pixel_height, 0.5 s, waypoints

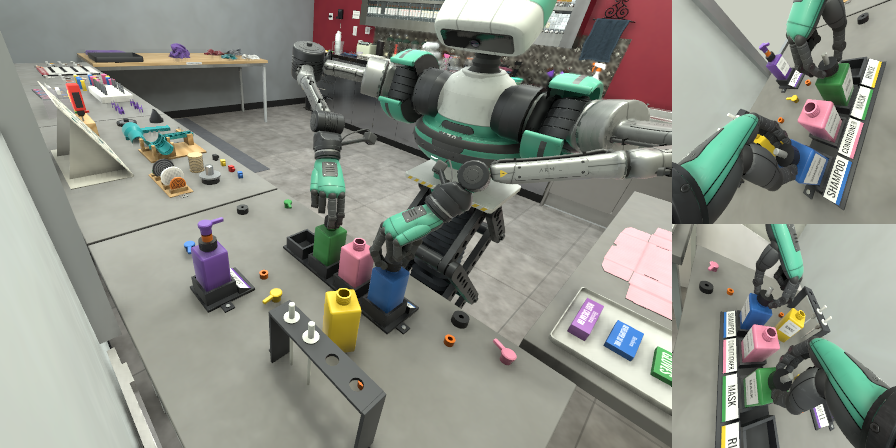R 24 407 668, 0 100 0, 12 0 -99, 27, tips 14 25 124, 24 67 125, 6 68 125, -10 40 58, -21 40 53. L 149 410 526, 0 100 0, 100 0 9, 28, tips 16 -25 124, 23 -69 125, 6 -68 125, -10 -41 58, -21 -40 52. Base. Camera 561, 4 53 84, 100 -8 0

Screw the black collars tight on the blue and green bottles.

R331218153500584500485t504523493i498489497m500487495r500502498l500501498 L392260151501581500486t499480494i499510498m500509497r499498498l500499499 B500500500
